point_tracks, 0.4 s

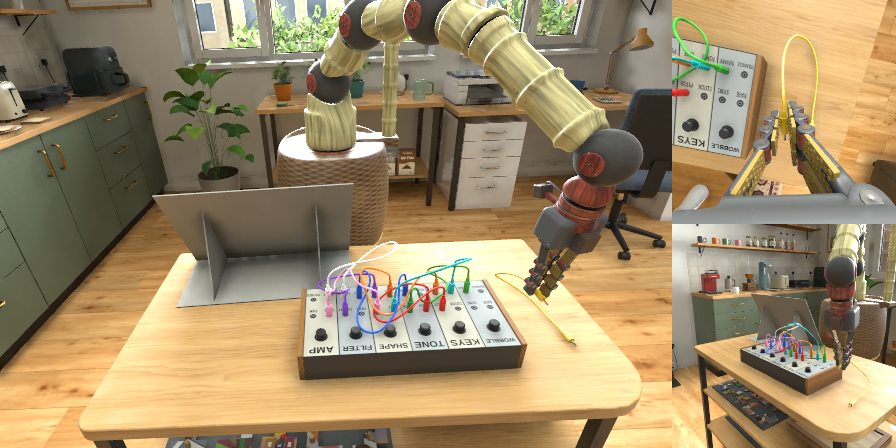R 384 116 729, -3 76 65, 96 -16 22, 10. Base. Camera 576, -4 -88 -48
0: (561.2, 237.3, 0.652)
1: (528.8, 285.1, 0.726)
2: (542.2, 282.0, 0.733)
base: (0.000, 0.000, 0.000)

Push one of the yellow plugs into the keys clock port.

0: (565.1, 231.5, 0.631)
1: (512.0, 272.4, 0.707)
2: (516.9, 265.8, 0.724)
